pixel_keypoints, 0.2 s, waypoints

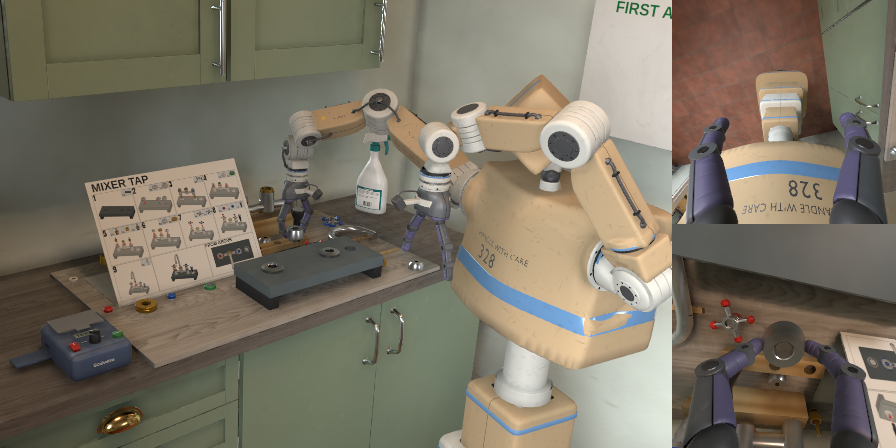R -114 18 2108, -6 94 35, -67 22 -71, 45, tips 0 -32 146, 0 30 146. L 178 68 1513, -5 93 35, -46 -34 82, 126, tips 0 75 146, 0 -74 147. Base. Camera 864, 6 -93 -35

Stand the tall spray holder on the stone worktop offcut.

R473432488476492487465499490t500513497i500480495 L595464500569530500610572500 B500500500
